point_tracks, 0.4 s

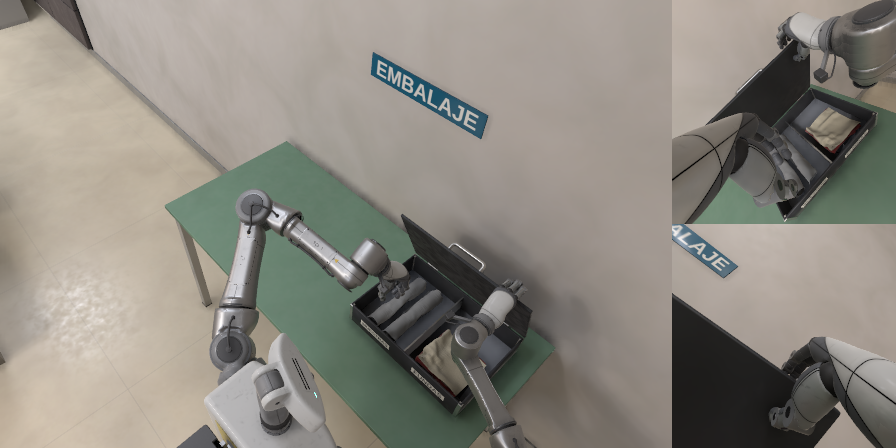R 510 206 1451, 60 -5 80, 42 -83 -37, 40, tips 14 23 134, 25 79 136, 6 79 136, -11 80 132. L 160 211 1452, -14 71 69, -87 25 -43, 30, tips 15 -28 134, 25 -74 135, 7 -74 135, -11 -74 131. Base. Camera 1603, 2 -67 -75
0: (493.6, 300.0, 1.356)
1: (502.1, 300.7, 1.462)
2: (513.4, 284.9, 1.440)
3: (0.014, 0.023, 0.134)
4: (0.025, 0.079, 0.136)
5: (0.006, 0.079, 0.136)
6: (-0.011, 0.080, 0.132)
10: (398.5, 268.1, 1.369)
11: (382.3, 297.0, 1.442)
12: (396.1, 291.7, 1.463)
13: (0.015, -0.028, 0.134)
14: (0.025, -0.074, 0.135)
15: (0.007, -0.074, 0.135)
16: (-0.011, -0.074, 0.131)
base: (0.000, 0.000, 0.000)

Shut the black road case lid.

0: (484.8, 309.7, 1.354)
1: (495.5, 307.9, 1.459)
2: (505.9, 292.9, 1.435)
3: (0.014, 0.025, 0.134)
4: (0.025, 0.079, 0.135)
10: (404.1, 268.4, 1.364)
11: (387.1, 297.6, 1.435)
12: (400.6, 292.0, 1.458)
13: (0.015, -0.027, 0.134)
